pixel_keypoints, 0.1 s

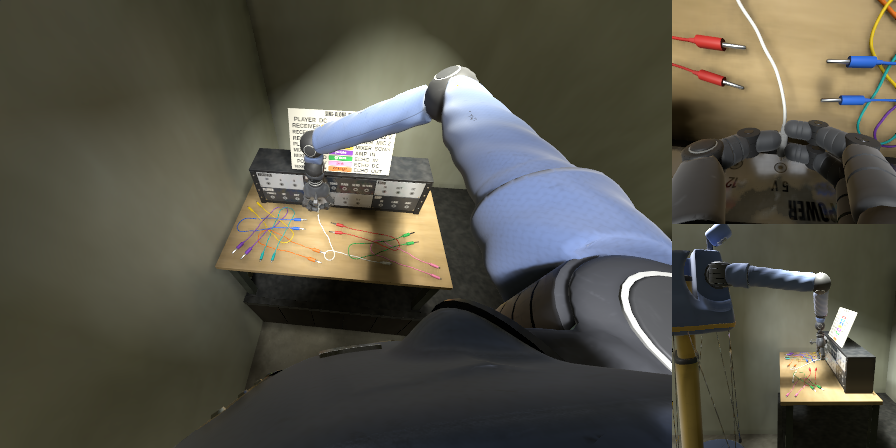R -84 -76 1069, -1 53 85, -100 -5 3, 3, tips 0 -15 159, 15 10 160, -15 11 161. Head -19 53. Camera 863, 1 -60 -80

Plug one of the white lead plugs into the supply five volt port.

R480450500483475500480475500t500510495i500494497m500491495 E501500
